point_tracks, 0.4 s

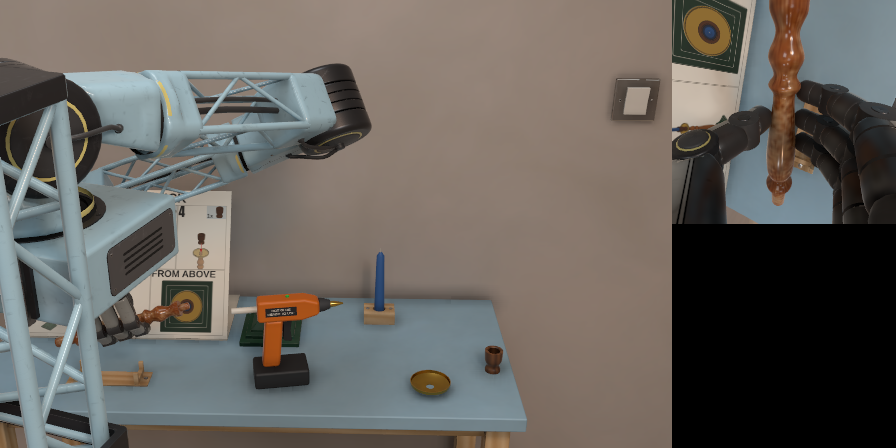R -382 175 1525, 23 69 69, 15 67 -72, 20, tips 0 -24 175, 30 20 178, 0 20 178, -30 22 178. Camera 878, 0 -92 -39
0: (97.3, 276.7, 1.442)
1: (125.8, 310.8, 1.539)
2: (125.2, 327.4, 1.510)
3: (0.000, -0.024, 0.175)
4: (0.030, 0.020, 0.178)
5: (0.000, 0.020, 0.178)
6: (-0.030, 0.022, 0.178)

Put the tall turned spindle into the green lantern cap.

0: (135.4, 262.9, 1.465)
1: (179.7, 280.0, 1.563)
2: (184.1, 289.4, 1.547)
3: (0.000, -0.005, 0.168)
4: (0.030, 0.011, 0.175)
5: (0.000, 0.010, 0.175)
6: (-0.030, 0.010, 0.174)
